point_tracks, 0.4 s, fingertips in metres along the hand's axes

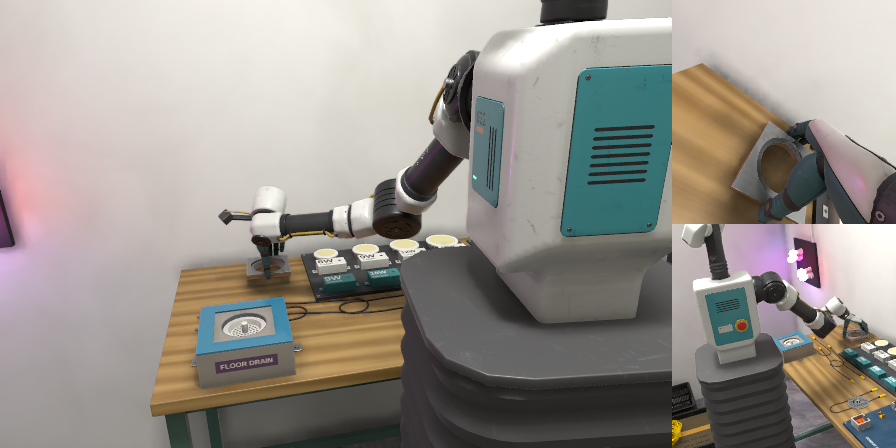R -180 106 1284, 2 94 35, -17 -34 93, 96, tips 15 -14 122, 21 109 123, 4 108 124, -13 108 121, -28 101 104. Base. Camera 1384, -4 -94 -34
0: (262.6, 220.5, 1.242)
1: (266.8, 273.4, 1.230)
2: (265.0, 254.9, 1.338)
3 thumb: (0.015, -0.014, 0.122)
4 index: (0.021, 0.109, 0.123)
5 middle: (0.004, 0.108, 0.124)
6 ring: (-0.013, 0.108, 0.121)
7 little: (-0.028, 0.101, 0.104)
base: (0.000, 0.000, 0.000)

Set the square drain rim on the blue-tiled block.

0: (258.3, 207.4, 1.180)
1: (268.6, 261.8, 1.174)
2: (255.4, 245.5, 1.270)
3 thumb: (0.014, -0.002, 0.125)
4 index: (0.021, 0.101, 0.125)
5 middle: (0.004, 0.105, 0.125)
6 ring: (-0.013, 0.106, 0.121)
7 little: (-0.028, 0.102, 0.104)
